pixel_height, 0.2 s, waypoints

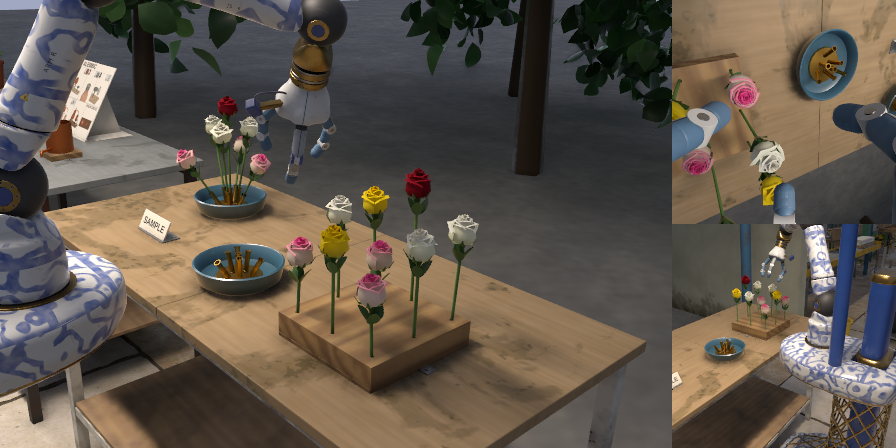R -68 306 1134, -19 90 38, -4 -40 92, 81, tips 0 -51 147, 41 24 147, -41 24 147. Base. Camera 611, 1 35 94, 100 -2 0

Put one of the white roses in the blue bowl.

R308160288510516507485t500505499i490494498m510494498 B500500500
